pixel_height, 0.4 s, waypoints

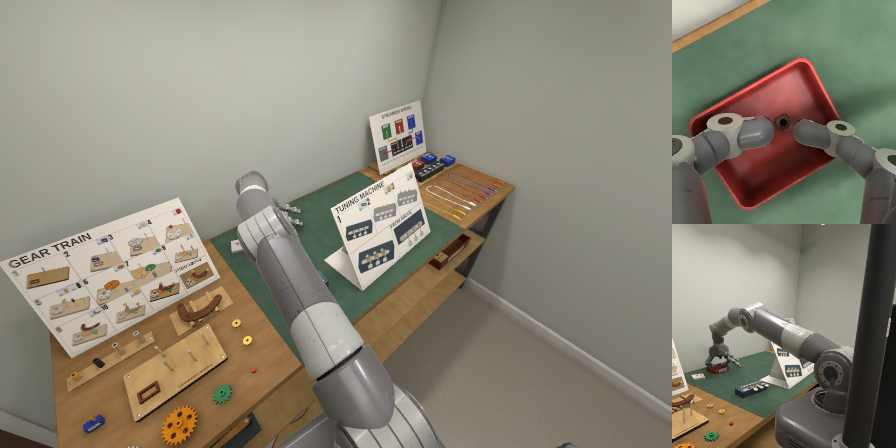R -268 746 875, 2 92 40, 98 -9 15, 16, tips 0 -21 158, 30 122 159, 0 18 160, -30 123 159. Base. Camera 766, 0 65 76, 100 0 0

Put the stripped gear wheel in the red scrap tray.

R271222024500500500501t500500500i500504497m500500500r500501499 B500500500
